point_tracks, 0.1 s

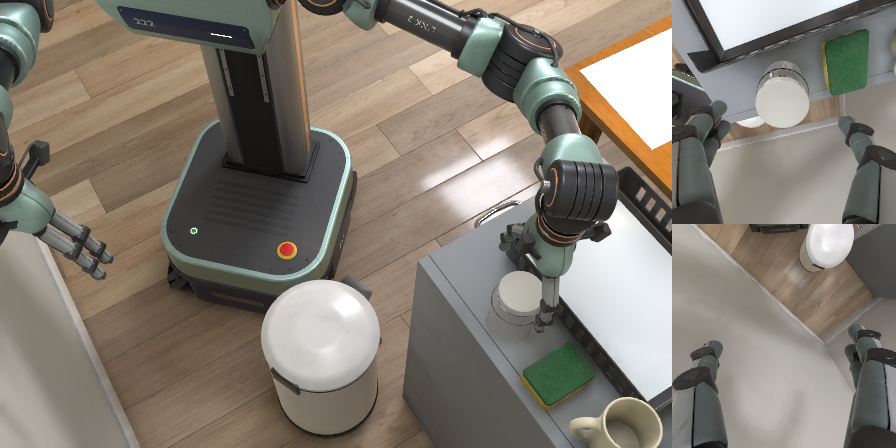R -363 34 983, 3 51 86, 97 20 -15, 126, tips 0 -75 146, 12 74 147, -12 74 147. L 273 83 1128, -7 52 85, 18 84 -50, 116, tips 0 67 146, 12 -66 147, -12 -65 147. Camera 1890, -4 -51 -86
0: (7.3, 199.2, 0.880)
1: (-7.5, 238.5, 0.994)
2: (98.9, 262.1, 0.972)
3: (0.000, -0.075, 0.146)
4: (0.012, 0.074, 0.147)
5: (-0.012, 0.074, 0.147)
10: (550.3, 238.3, 1.026)
11: (540.2, 323.5, 1.094)
12: (511.2, 240.2, 1.162)
13: (0.000, 0.067, 0.146)
14: (0.012, -0.066, 0.147)
15: (-0.012, -0.065, 0.147)

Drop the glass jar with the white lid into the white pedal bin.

0: (7.0, 199.0, 0.880)
1: (-7.6, 238.5, 0.995)
2: (98.7, 261.9, 0.972)
10: (553.0, 238.2, 1.026)
11: (543.1, 323.2, 1.094)
12: (513.8, 240.1, 1.162)
13: (0.000, 0.067, 0.145)
15: (-0.012, -0.066, 0.147)
